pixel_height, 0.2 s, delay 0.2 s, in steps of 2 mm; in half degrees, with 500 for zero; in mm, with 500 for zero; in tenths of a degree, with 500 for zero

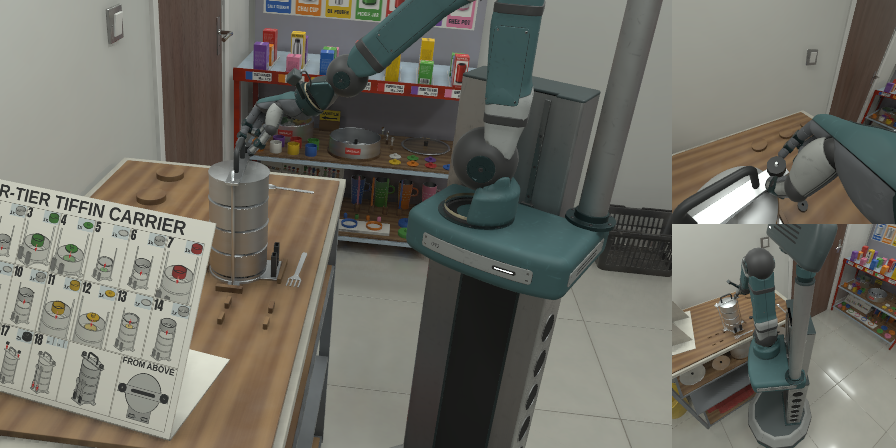R -140 476 1274, -54 77 -34, -52 0 85, 18, tips 14 23 124, 16 69 126, 6 43 71. Base. Camera 1620, 3 45 90, 100 -6 0

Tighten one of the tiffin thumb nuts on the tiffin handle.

R246143573508491489501t500500500i499501500m500500503 B500500500
